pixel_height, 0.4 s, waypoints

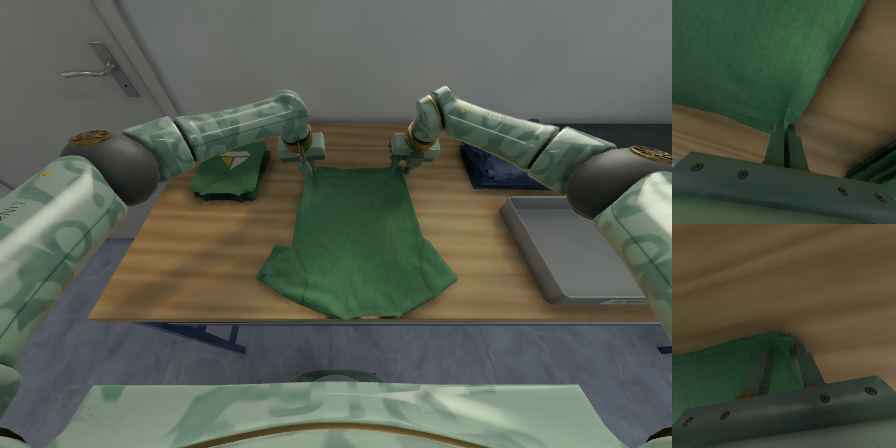R 184 444 503, -9 96 27, 100 9 1, 33. L -72 442 502, 11 95 30, -99 12 1, 3. Base. Head 0 55. Camera 472, 0 82 57, 100 0 0

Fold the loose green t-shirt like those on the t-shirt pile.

R405165042499501496517 L310168029500500500497 B500500500
